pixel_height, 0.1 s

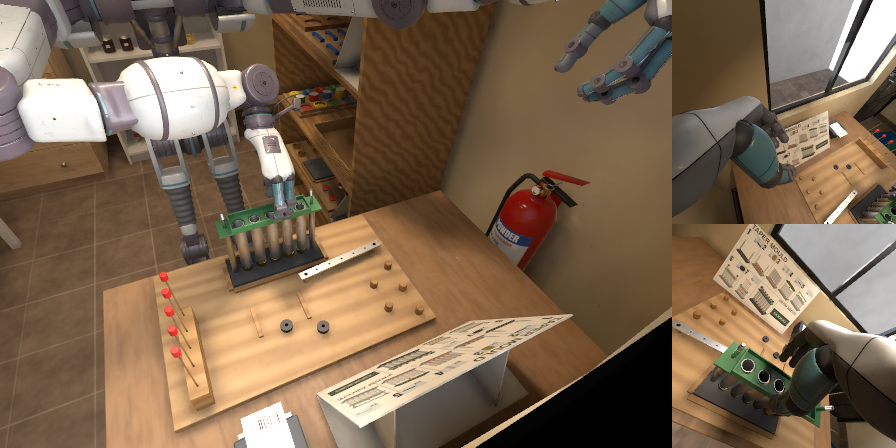R -122 570 638, -13 99 -7, 42 -1 -91, 63, tips 22 16 153, 33 100 155, 9 100 154. L 370 210 536, -53 85 4, -21 -18 96, 42, tips 22 -27 153, 30 -89 155, 6 -89 154. Base. Camera 807, 3 71 71, 100 -4 0

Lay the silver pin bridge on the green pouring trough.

R275201236500500500499t500500500i500500500m500500500 L580073596500500500501t500500500i500501500m500499501 B500500500
